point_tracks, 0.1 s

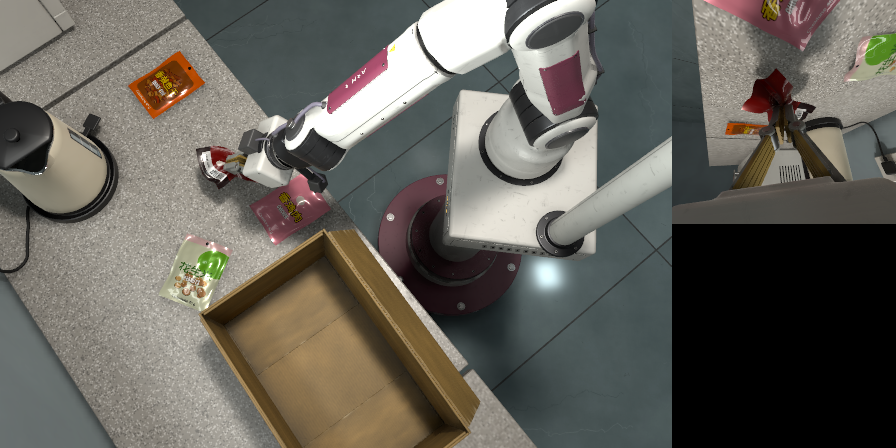R -182 -107 1061, -56 4 82, -28 93 -24, 2. Camera 1966, 0 -25 -97
0: (264.7, 153.9, 0.962)
1: (235.5, 157.5, 1.063)
2: (231.6, 168.7, 1.058)

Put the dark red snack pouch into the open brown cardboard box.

0: (264.7, 154.3, 0.959)
1: (235.6, 157.9, 1.061)
2: (231.6, 169.1, 1.056)
